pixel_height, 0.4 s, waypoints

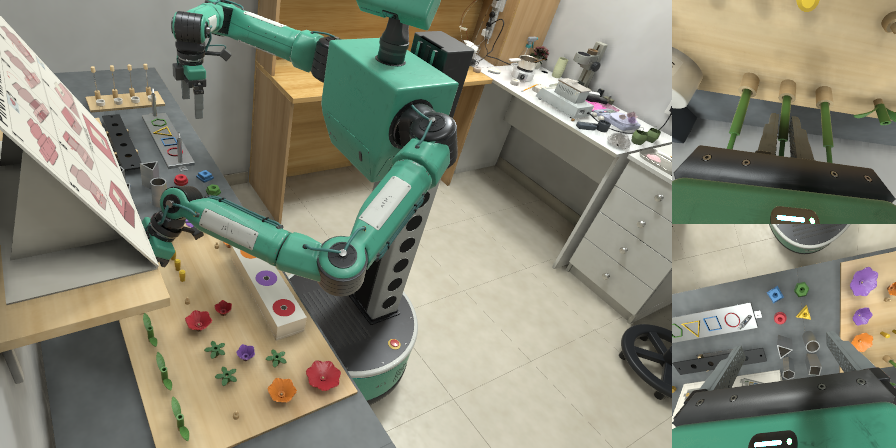R -303 655 1289, 0 100 0, 49 0 -87, 110. L -335 847 810, -49 82 -29, 49 -1 -87, 15. Base. Camera 922, 9 62 78, 99 -15 0

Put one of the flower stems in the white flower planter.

R191103267 L131271081500500500494 B500500500
